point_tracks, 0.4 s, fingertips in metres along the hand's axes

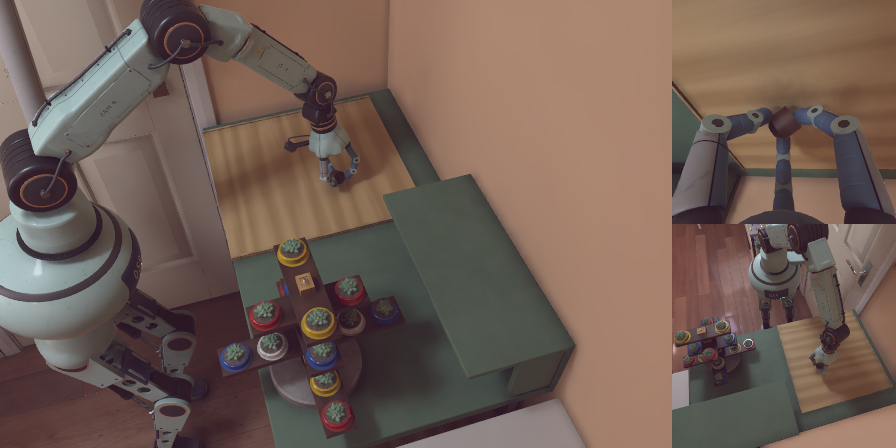R 5 -116 1527, 20 69 69, 41 -70 58, 28, tips 0 -24 145, 19 10 145, -19 10 145. Base. Camera 1130, -4 -65 -76
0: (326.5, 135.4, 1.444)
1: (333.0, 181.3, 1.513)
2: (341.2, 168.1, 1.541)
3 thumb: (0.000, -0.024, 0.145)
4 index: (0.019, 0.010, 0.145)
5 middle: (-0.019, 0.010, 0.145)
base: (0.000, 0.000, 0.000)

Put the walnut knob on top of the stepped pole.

0: (317.9, 131.8, 1.471)
1: (333.4, 178.7, 1.519)
2: (339.3, 171.0, 1.541)
3 thumb: (0.000, -0.014, 0.141)
4 index: (0.008, 0.003, 0.140)
5 middle: (-0.007, 0.002, 0.139)
